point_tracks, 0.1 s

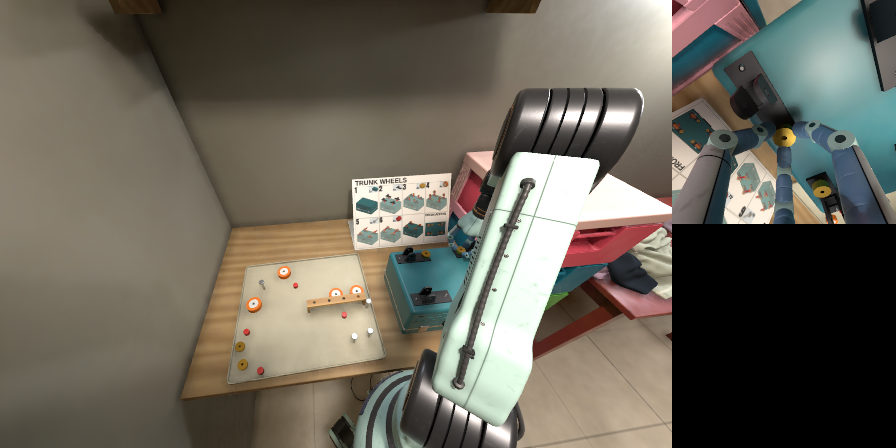R 416 80 737, 0 73 68, -80 41 -44, 24, tips 0 -19 147, 17 10 147, -18 11 147. Base. Camera 757, 0 -72 -69
0: (477.2, 220.5, 0.655)
1: (464.9, 244.3, 0.747)
2: (457.5, 250.4, 0.728)
3: (0.000, -0.019, 0.147)
4: (0.017, 0.010, 0.147)
5: (-0.018, 0.011, 0.147)
base: (0.000, 0.000, 0.000)

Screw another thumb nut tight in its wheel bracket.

0: (476.7, 221.4, 0.658)
1: (463.3, 246.2, 0.746)
2: (458.3, 249.9, 0.734)
3: (0.000, -0.016, 0.145)
4: (0.011, 0.007, 0.144)
5: (-0.012, 0.007, 0.144)
